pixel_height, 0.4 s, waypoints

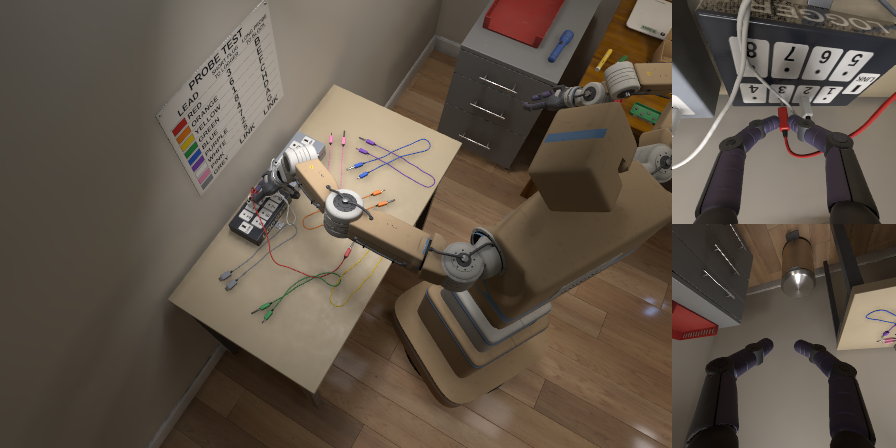R 598 1224 1011, -43 73 53, -79 -1 -62, 24, tips 0 -21 146, 0 20 147. L -268 1301 734, -59 80 13, -33 -9 -94, 7, tips 0 12 146, 0 -12 146. Base. Camera 1389, -2 90 43, 100 2 0

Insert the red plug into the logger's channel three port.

R530100165500500500501i500500500 L256193077500500500493t500489496i500516493 B500500500
